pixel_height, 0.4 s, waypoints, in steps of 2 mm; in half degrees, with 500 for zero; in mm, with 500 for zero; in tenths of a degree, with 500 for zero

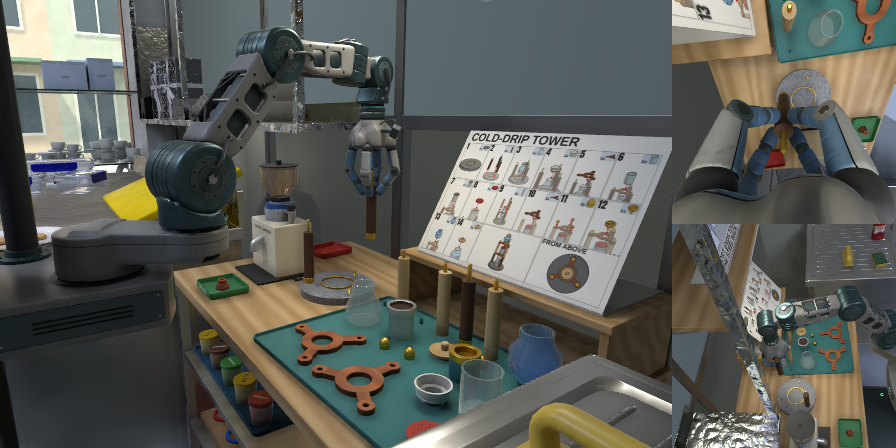R 83 171 1104, 0 100 -1, -95 0 31, 21, tips 0 -20 156, 19 0 157, 0 20 157, -20 0 157. Base. Camera 1192, 0 23 97, 100 0 0

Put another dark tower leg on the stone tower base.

R356208480500447500485t500504498i492500496m500492497r507500497 B500500500
